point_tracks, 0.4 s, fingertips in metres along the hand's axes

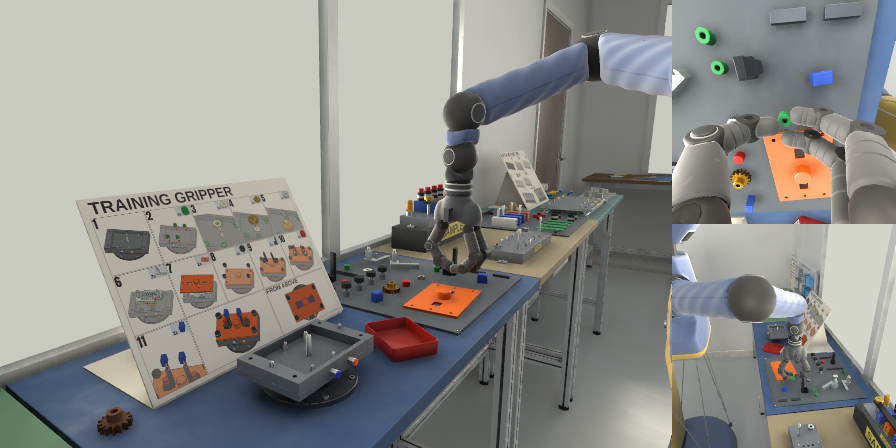R 276 109 1068, 0 98 19, 71 13 -69, 5, tips 0 -16 158, 15 16 160, -15 8 159. Base. Camera 342, -1 -98 -19
0: (456.1, 218.9, 1.045)
1: (448.9, 268.6, 1.076)
2: (458.4, 270.8, 1.059)
3 thumb: (0.000, -0.016, 0.158)
4 index: (0.015, 0.016, 0.160)
5 middle: (-0.015, 0.008, 0.159)
base: (0.000, 0.000, 0.000)

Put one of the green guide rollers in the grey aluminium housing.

0: (438.0, 219.3, 0.983)
1: (431.7, 272.5, 1.011)
2: (441.2, 274.0, 0.999)
3 thumb: (0.000, -0.014, 0.158)
4 index: (0.015, 0.013, 0.159)
